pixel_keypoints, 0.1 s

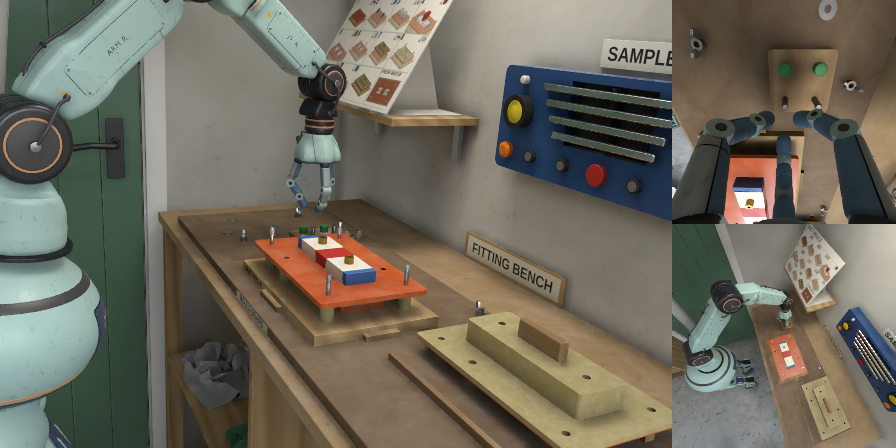R -45 -43 1381, -7 96 28, 99 9 -5, 25, tips 0 -21 146, 18 10 146, -18 10 146. Base. Camera 475, 6 -96 -29

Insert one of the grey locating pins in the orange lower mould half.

R481392503465475504489478503t500499500i500500500m500500500
